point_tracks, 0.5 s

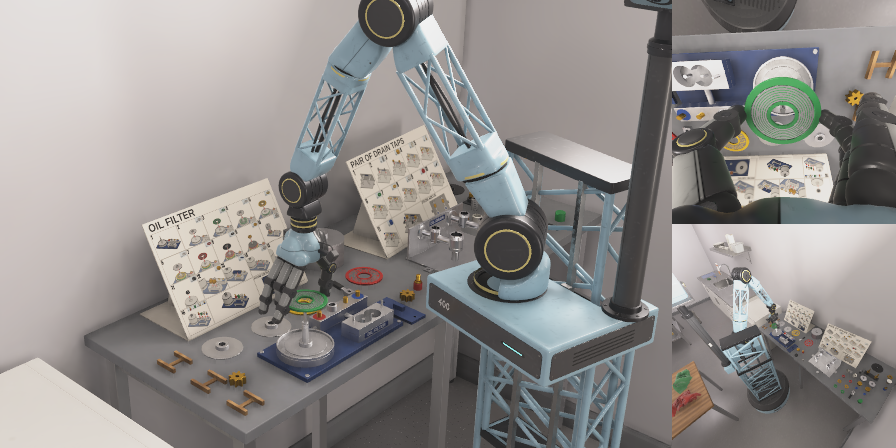R -72 169 2176, -1 91 41, -73 27 -62, 97, tips 0 -63 176, 30 106 172, 0 57 178, -30 95 176. Base. Camera 1209, 1 -91 -41
0: (303.0, 249.4, 2.128)
1: (322.4, 288.5, 2.213)
2: (283.8, 304.9, 2.140)
3: (0.000, -0.063, 0.176)
4: (0.030, 0.106, 0.172)
5: (0.000, 0.057, 0.178)
6: (-0.030, 0.095, 0.176)
base: (0.000, 0.000, 0.000)

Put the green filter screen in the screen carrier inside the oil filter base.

0: (303.2, 278.9, 2.157)
1: (319.9, 317.2, 2.239)
2: (286.8, 332.2, 2.175)
3: (0.000, -0.052, 0.176)
4: (0.030, 0.108, 0.171)
5: (0.000, 0.040, 0.177)
6: (-0.030, 0.096, 0.176)
